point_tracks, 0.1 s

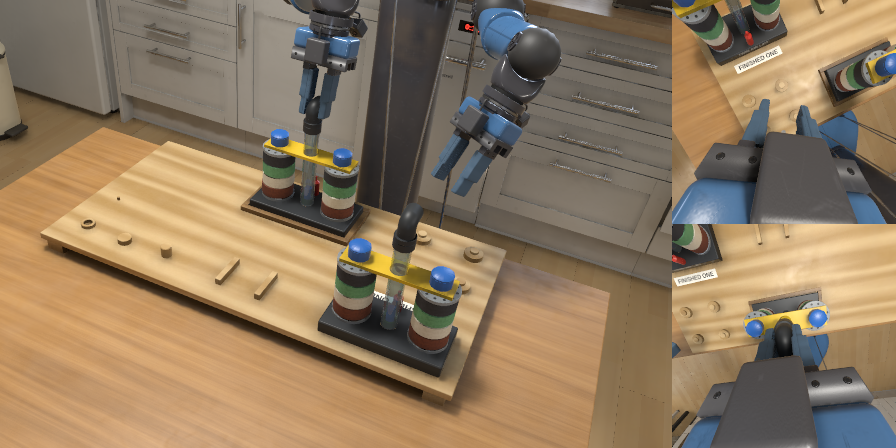R -34 -192 1074, -19 90 39, -91 -31 28, 24. L 182 -70 1027, -50 82 29, -51 -55 66, 41. Base. Camera 741, 8 -79 -60
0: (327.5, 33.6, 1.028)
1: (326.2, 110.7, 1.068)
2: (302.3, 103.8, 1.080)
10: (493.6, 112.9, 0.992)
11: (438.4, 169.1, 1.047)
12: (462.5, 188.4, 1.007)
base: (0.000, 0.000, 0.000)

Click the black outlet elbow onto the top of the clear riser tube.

0: (327.4, 32.4, 1.026)
1: (324.0, 108.9, 1.069)
2: (304.3, 103.2, 1.079)
10: (493.5, 113.7, 0.990)
11: (438.2, 169.8, 1.045)
12: (462.3, 189.2, 1.005)
